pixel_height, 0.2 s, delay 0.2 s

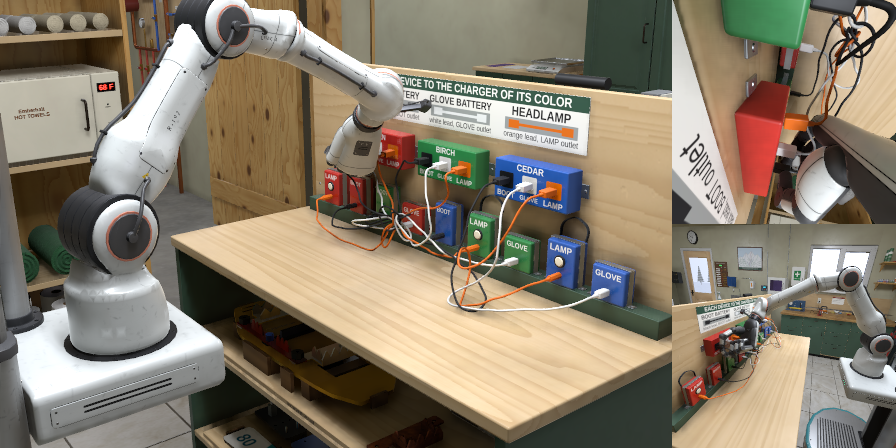R 27 364 1783, -22 4 98, -15 99 -8, 0, tips 21 55 153, 26 80 157, 9 64 89, -15 61 80, -31 59 72. Base. Camera 570, -1 30 95, 100 2 0

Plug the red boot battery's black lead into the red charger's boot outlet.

R355142207500499499500t508528483i506471480m500500500r500500500l501500500 B500500500
